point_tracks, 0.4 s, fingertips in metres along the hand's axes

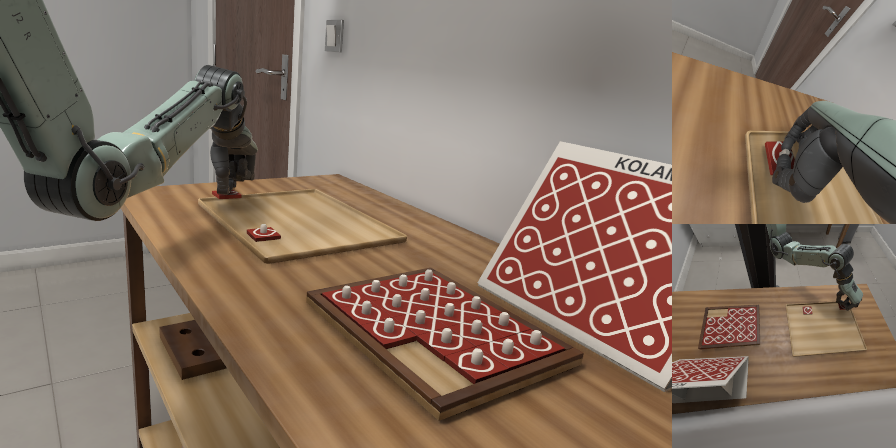R -231 -65 1122, -7 95 31, 11 -30 95, 0, tips 22 42 128, 25 69 130, 8 53 76, -13 51 68. Base. Camera 340, 7 -95 -31
0: (227.9, 137.3, 1.084)
1: (226.2, 194.2, 1.112)
2: (229.0, 191.8, 1.131)
3 thumb: (0.022, 0.042, 0.128)
4 index: (0.025, 0.069, 0.130)
5 middle: (0.008, 0.053, 0.076)
6 ring: (-0.013, 0.051, 0.068)
base: (0.000, 0.000, 0.000)

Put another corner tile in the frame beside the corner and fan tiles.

0: (241.4, 125.9, 1.010)
1: (238.4, 187.0, 1.039)
2: (243.2, 184.8, 1.057)
3 thumb: (0.022, 0.047, 0.127)
4 index: (0.025, 0.065, 0.128)
5 middle: (0.008, 0.054, 0.076)
